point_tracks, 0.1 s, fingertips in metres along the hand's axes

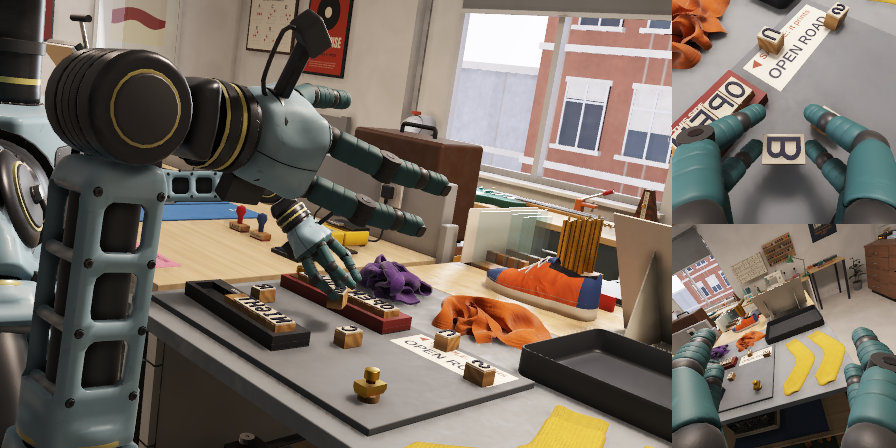R 28 -52 611, 71 8 69, 53 58 -62, 112, tips 19 -66 131, 19 66 131, -19 66 131, -19 -66 131. L 15 107 1363, 61 79 -2, -24 16 -96, 31, tips 19 24 131, 19 -23 131, -19 -27 132, -19 27 131. Base. Camera 458, 13 -97 -19
0: (250.8, 132.2, 0.527)
1: (326.6, 116.7, 0.652)
2: (420.0, 203.8, 0.570)
3 thumb: (0.019, -0.066, 0.131)
4 index: (0.019, 0.066, 0.131)
5 middle: (-0.019, 0.066, 0.131)
6 ring: (-0.019, -0.066, 0.131)
10: (302.2, 229.7, 1.365)
11: (339.9, 286.8, 1.338)
12: (346.7, 280.0, 1.387)
13 thumb: (0.019, 0.024, 0.131)
14 index: (0.019, -0.023, 0.131)
15 middle: (-0.019, -0.027, 0.132)
16 ring: (-0.019, 0.027, 0.131)
base: (0.000, 0.000, 0.000)

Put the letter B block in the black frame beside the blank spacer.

0: (250.5, 132.1, 0.528)
1: (326.4, 116.6, 0.652)
2: (419.7, 203.6, 0.570)
10: (280.6, 218.5, 1.377)
11: (313.3, 276.2, 1.340)
12: (325.3, 269.7, 1.388)
13 thumb: (0.019, 0.025, 0.131)
14 index: (0.019, -0.024, 0.131)
15 middle: (-0.019, -0.023, 0.131)
16 ring: (-0.019, 0.023, 0.131)
